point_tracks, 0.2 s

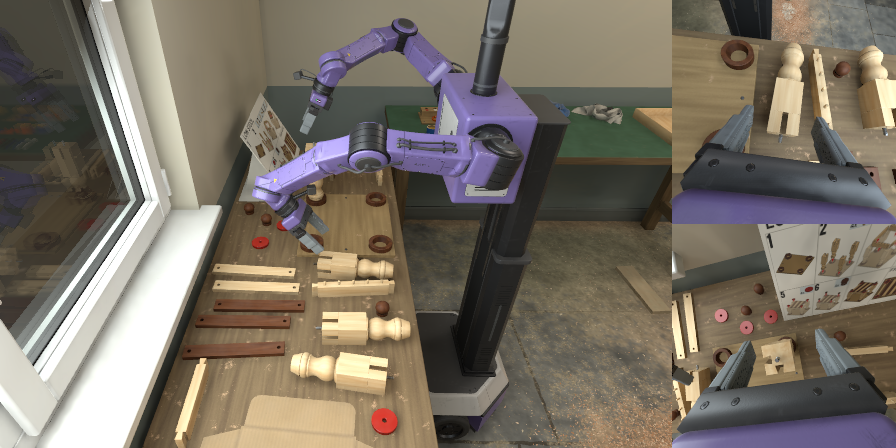R -99 -335 1447, -43 72 54, 3 -59 81, 84. L -44 43 1246, 66 65 37, -14 59 -80, 82. Base. Camera 897, 0 -80 -60
0: (320.0, 90.9, 1.382)
1: (303.8, 129.2, 1.405)
2: (306.6, 116.7, 1.489)
10: (290.4, 210.1, 1.201)
11: (316.5, 249.1, 1.205)
12: (322.4, 227.2, 1.286)
base: (0.000, 0.000, 0.000)

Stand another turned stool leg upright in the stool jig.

0: (320.2, 90.9, 1.382)
1: (304.0, 129.2, 1.405)
2: (306.8, 116.7, 1.490)
10: (289.5, 219.6, 1.215)
11: (316.8, 257.1, 1.216)
12: (322.8, 234.9, 1.297)
